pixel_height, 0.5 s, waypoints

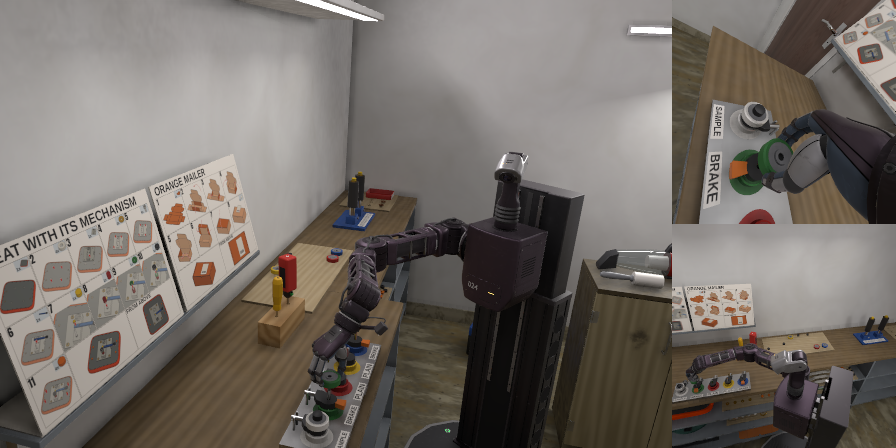R 15 709 1017, 0 100 0, -82 0 -58, 42, tips 14 10 104, 20 65 105, 6 65 105, -8 36 47, -18 35 43. Base. Camera 817, 1 32 95, 100 -4 0

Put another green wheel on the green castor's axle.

R328384087500500500485t501524495i499489498m499487497r500500500l500500500 B500500500
